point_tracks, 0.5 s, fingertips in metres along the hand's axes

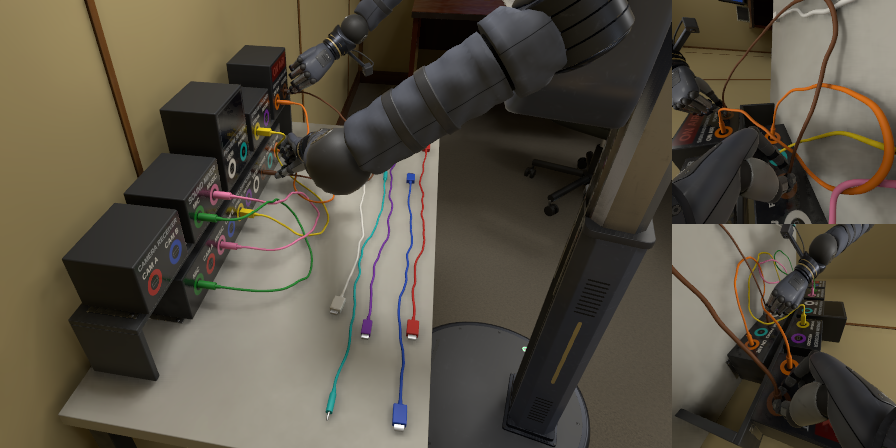R -116 -357 1281, -76 38 54, -25 60 -76, 0, tips 14 36 125, 16 56 126, 7 45 63, -10 43 56, -22 42 51. L -135 -127 1178, -73 44 53, -19 61 -77, 0, tips 16 -38 124, 17 -53 126, 7 -45 63, -10 -43 56, -22 -42 51. Base. Camera 673, 0 -79 -61
0: (325.0, 63.2, 1.217)
1: (292.4, 86.9, 1.289)
2: (290.0, 89.8, 1.273)
3 thumb: (0.014, 0.036, 0.125)
4 index: (0.016, 0.056, 0.126)
5 middle: (0.007, 0.045, 0.063)
6 ring: (-0.010, 0.043, 0.056)
7 little: (-0.022, 0.042, 0.051)
10: (314.5, 145.0, 1.114)
11: (278.5, 172.9, 1.170)
12: (280.8, 168.6, 1.185)
13 thumb: (0.016, -0.038, 0.124)
14 index: (0.017, -0.053, 0.126)
15 middle: (0.007, -0.045, 0.063)
16 ring: (-0.010, -0.043, 0.056)
17 little: (-0.022, -0.042, 0.051)
base: (0.000, 0.000, 0.000)

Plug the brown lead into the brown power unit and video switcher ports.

0: (325.9, 62.8, 1.217)
1: (293.6, 86.0, 1.291)
2: (290.5, 89.8, 1.271)
3 thumb: (0.014, 0.031, 0.125)
4 index: (0.015, 0.061, 0.126)
5 middle: (0.006, 0.045, 0.063)
7 little: (-0.022, 0.042, 0.050)
10: (316.6, 143.2, 1.111)
11: (279.6, 173.8, 1.159)
12: (284.0, 165.4, 1.189)
13 thumb: (0.015, -0.023, 0.124)
14 index: (0.015, -0.070, 0.125)
15 middle: (0.007, -0.045, 0.071)
16 ring: (-0.010, -0.041, 0.062)
17 little: (-0.021, -0.040, 0.059)
base: (0.000, 0.000, 0.001)
